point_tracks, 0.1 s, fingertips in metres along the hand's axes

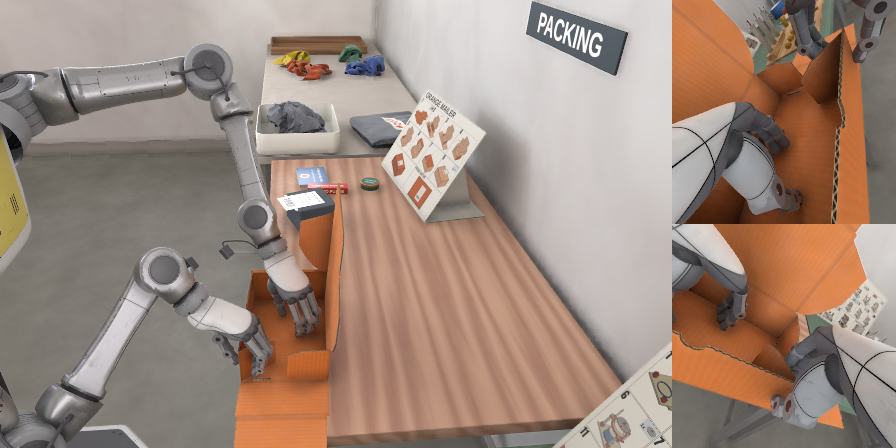R -169 251 966, 9 87 48, 98 2 -21, 22, tips 16 34 132, 24 70 133, 7 75 133, -11 81 131. L -95 206 1105, 5 84 53, -64 -38 66, 57, tips 12 -13 134, 25 -87 135, 7 -87 135, -11 -88 131. Base. Camera 756, 1 -86 -51
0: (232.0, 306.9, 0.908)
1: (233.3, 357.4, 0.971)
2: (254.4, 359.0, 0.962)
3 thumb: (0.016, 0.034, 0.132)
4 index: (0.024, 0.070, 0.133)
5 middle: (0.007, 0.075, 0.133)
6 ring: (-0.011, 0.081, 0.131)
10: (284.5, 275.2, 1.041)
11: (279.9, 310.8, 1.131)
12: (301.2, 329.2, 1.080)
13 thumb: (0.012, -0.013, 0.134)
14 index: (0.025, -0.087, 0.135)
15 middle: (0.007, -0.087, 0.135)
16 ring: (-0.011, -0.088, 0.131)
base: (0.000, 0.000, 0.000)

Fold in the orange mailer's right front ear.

0: (234.0, 301.8, 0.918)
1: (240.0, 352.2, 0.978)
2: (250.1, 352.9, 0.975)
3 thumb: (0.017, 0.052, 0.127)
4 index: (0.024, 0.061, 0.131)
5 middle: (0.007, 0.069, 0.133)
6 ring: (-0.011, 0.073, 0.131)
10: (284.4, 283.0, 1.052)
11: (281.8, 319.5, 1.137)
12: (298.9, 334.4, 1.095)
13 thumb: (0.014, -0.027, 0.133)
14 index: (0.025, -0.092, 0.136)
15 middle: (0.007, -0.086, 0.135)
16 ring: (-0.011, -0.087, 0.131)
